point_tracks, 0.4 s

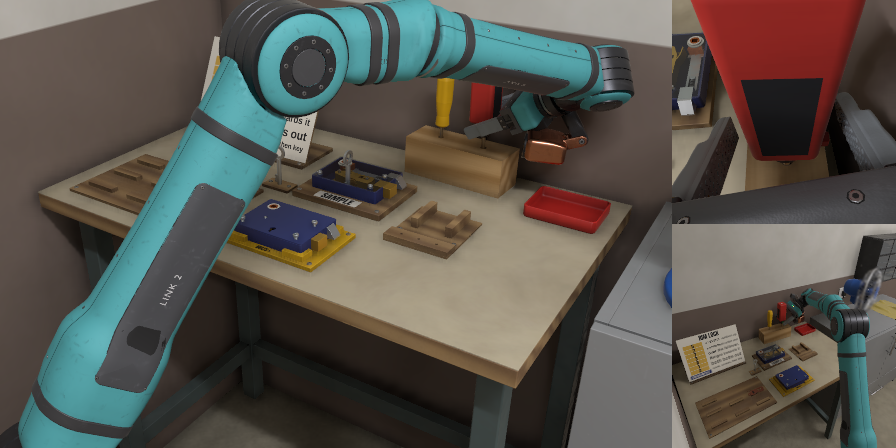R 252 -180 1316, -67 18 72, 52 -57 64, 74. Camera 582, 0 -88 -47
0: (541.8, 98.0, 1.230)
1: (470.3, 132.3, 1.286)
2: (492.2, 106.0, 1.346)

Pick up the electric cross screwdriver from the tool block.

0: (539.7, 63.2, 1.211)
1: (472.8, 109.7, 1.266)
2: (497.3, 91.3, 1.331)
